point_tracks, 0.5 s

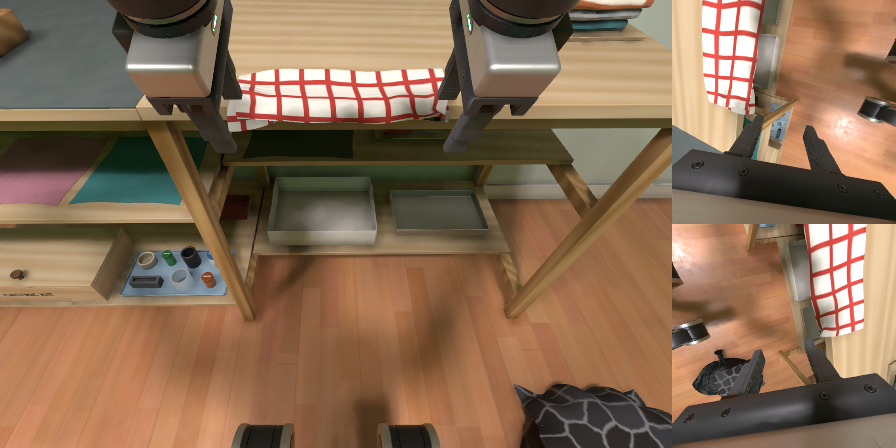R 121 -112 339, 0 31 95, 0 -95 31, 56. L -114 -113 341, 0 32 95, 0 95 -32, 56. Base. Head 0 50. Camera 1052, 0 -64 -77
0: (511.9, 4.1, 0.225)
1: (456.6, 146.2, 0.327)
2: (448.6, 84.3, 0.351)
10: (171.5, 4.8, 0.227)
11: (221.8, 146.0, 0.329)
12: (229.6, 84.3, 0.353)
base: (0.000, 0.000, 0.000)
head: (0.000, 0.871)

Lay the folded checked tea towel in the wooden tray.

0: (493.3, 58.6, 0.254)
1: (442.3, 140.9, 0.375)
2: (443.2, 73.7, 0.372)
10: (191.4, 60.0, 0.256)
11: (237.3, 141.8, 0.377)
12: (236.9, 74.7, 0.374)
head: (-0.002, 0.874)
